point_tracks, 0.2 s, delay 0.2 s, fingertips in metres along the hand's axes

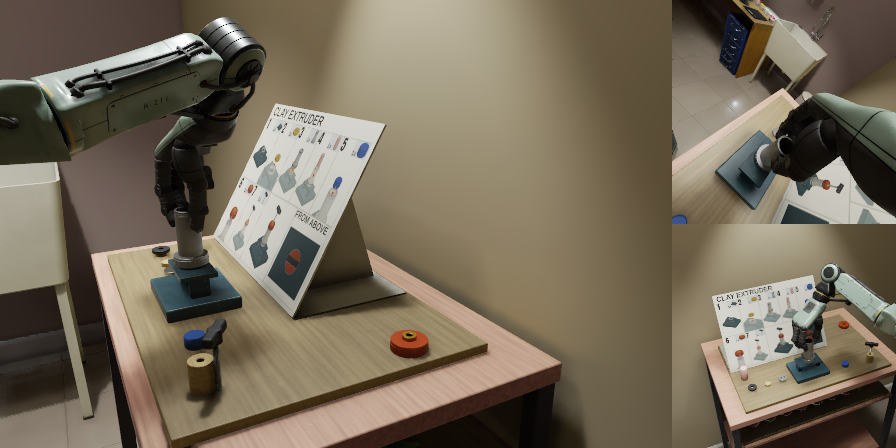R -223 -11 832, 1 96 29, -65 -21 73, 29, tips 18 30 148, 31 78 150, 8 78 150, -13 48 76. Camera 376, -1 -96 -29
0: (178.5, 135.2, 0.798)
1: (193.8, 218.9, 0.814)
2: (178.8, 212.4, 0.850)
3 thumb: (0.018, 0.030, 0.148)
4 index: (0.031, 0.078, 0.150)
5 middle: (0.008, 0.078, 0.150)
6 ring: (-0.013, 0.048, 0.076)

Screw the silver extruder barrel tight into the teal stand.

0: (177.9, 135.3, 0.797)
1: (183.3, 218.9, 0.815)
2: (187.9, 212.6, 0.848)
3 thumb: (0.020, 0.039, 0.146)
4 index: (0.030, 0.074, 0.149)
5 middle: (0.008, 0.073, 0.148)
6 ring: (-0.013, 0.049, 0.072)
